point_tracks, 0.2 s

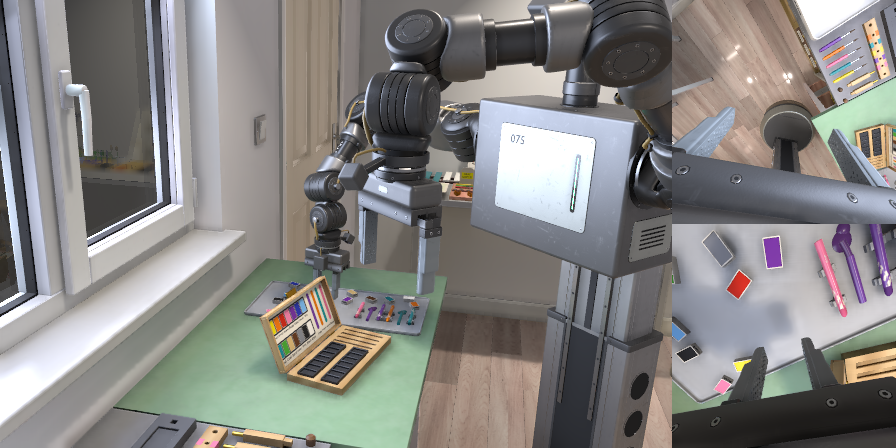R -26 181 1766, -3 96 29, 88 16 -46, 41. L 76 56 848, -2 96 29, -53 -25 81, 110. Base. Camera 756, 2 -96 -29
0: (326.5, 248.5, 1.731)
1: (315.5, 288.9, 1.780)
2: (335.4, 293.7, 1.752)
10: (398.7, 175.3, 0.813)
11: (365.5, 252.5, 0.901)
12: (427.2, 284.0, 0.796)
base: (0.000, 0.000, 0.000)

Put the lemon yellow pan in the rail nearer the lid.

0: (307.2, 246.9, 1.741)
1: (297.0, 287.1, 1.790)
2: (316.4, 291.8, 1.762)
10: (398.9, 175.3, 0.813)
11: (365.6, 252.4, 0.901)
12: (427.3, 284.0, 0.796)
